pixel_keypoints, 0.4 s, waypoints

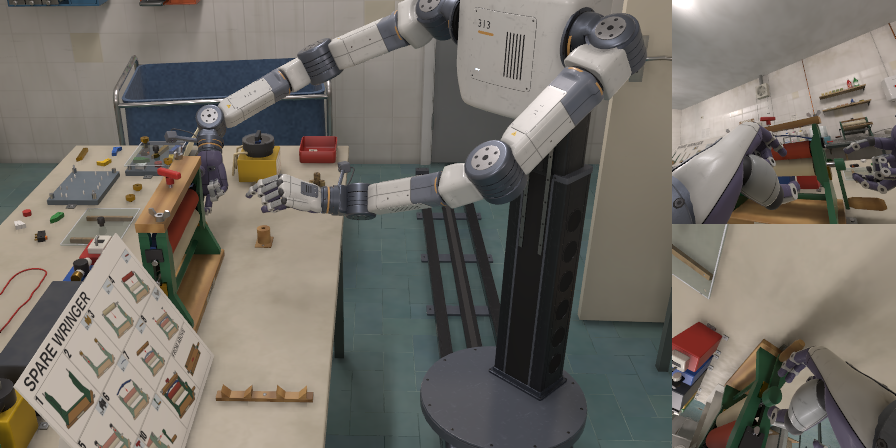R -323 -60 1809, -4 52 -86, 9 85 51, 44, tips 15 17 124, 24 77 125, 6 75 125, -10 40 61, -21 39 56. L -168 -50 1687, -86 33 38, 50 52 69, 25, tips 15 -19 124, 15 -75 126, 6 -43 74, -10 -40 66, -22 -39 60. Base. Camera 882, -2 -89 -45

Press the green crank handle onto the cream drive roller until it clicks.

R388395513379412514382444512t500500500i500499500m500500500r500500503l500500502 L469436500428472499418457501t500500500i500500500m500500500r500500500l500500500 B500500500
